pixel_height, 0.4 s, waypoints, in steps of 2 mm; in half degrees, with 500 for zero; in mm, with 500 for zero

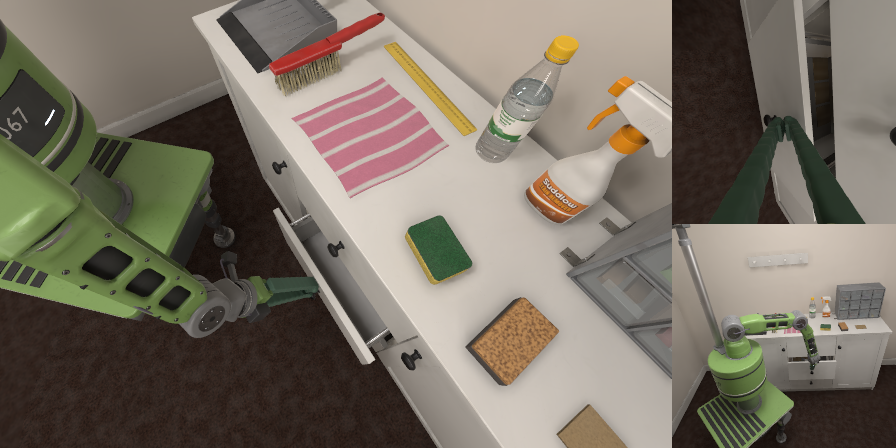R -85 762 183, 45 84 29, 70 -54 46, 0. Camera 1271, -1 90 43, 100 1 0

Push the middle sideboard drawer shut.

R326274254501500500500
